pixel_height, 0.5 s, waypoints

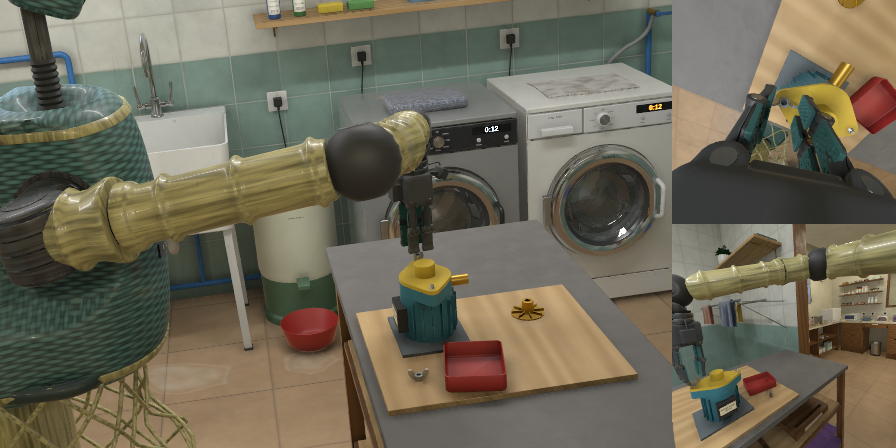R 95 740 1797, -1 100 0, 29 0 -96, 32. Camera 934, -3 36 93, 100 9 0

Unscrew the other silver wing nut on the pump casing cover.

R416243183499601500500
